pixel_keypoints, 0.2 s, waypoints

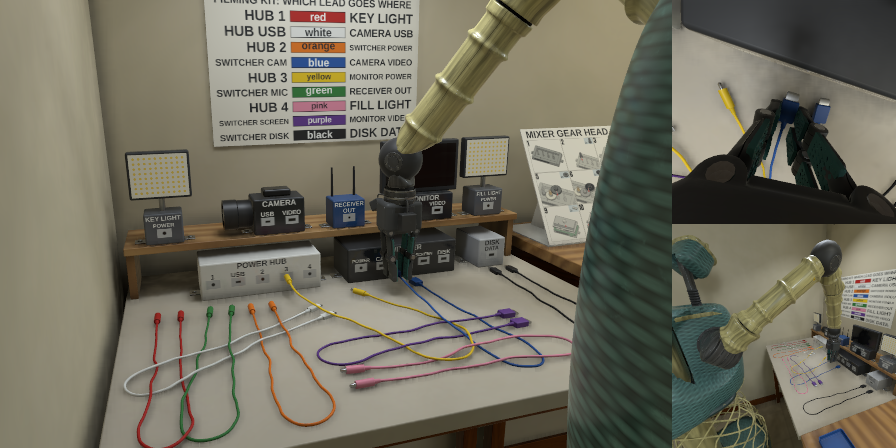R 129 94 1116, 0 96 26, 95 -8 29, 19. Base. Camera 431, -1 -97 -26

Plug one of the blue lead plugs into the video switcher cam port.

R558482507550565508562563505 B500500500
